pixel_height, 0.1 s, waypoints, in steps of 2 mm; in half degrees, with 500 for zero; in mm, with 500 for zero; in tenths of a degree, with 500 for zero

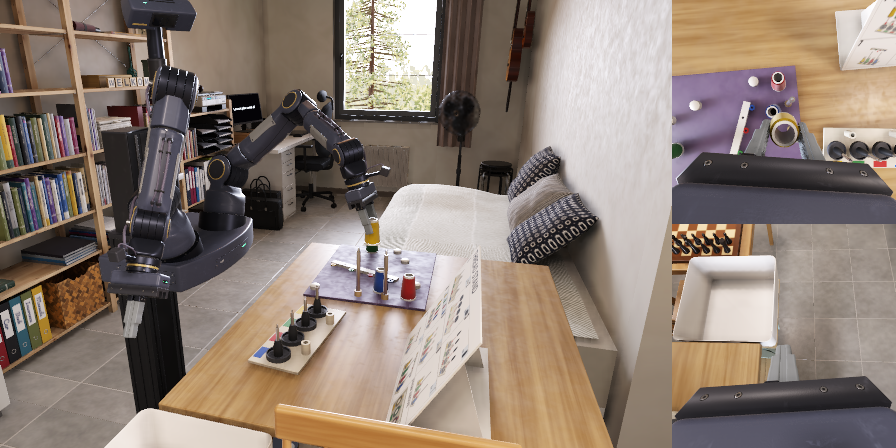R -420 510 855, -9 85 -52, -98 0 17, 0. L 103 430 1287, 31 94 -14, -44 0 -90, 39. Base. Camera 1465, 0 31 95, 100 0 0

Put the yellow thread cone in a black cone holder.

R129331477500499499501 L343234517500501500488 B500501500
